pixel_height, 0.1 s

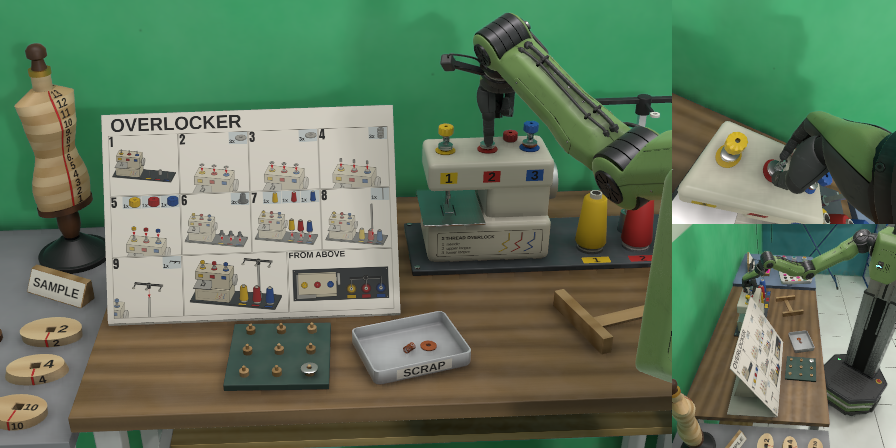R 243 629 1439, 0 100 0, 20 0 98, 11, tips 15 29 125, 16 64 126, 7 45 64, -10 42 57. Base. Camera 856, -1 48 87, 100 3 0

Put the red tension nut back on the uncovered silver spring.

R489133227500500500511t500492500i499508500m500499506r500499506
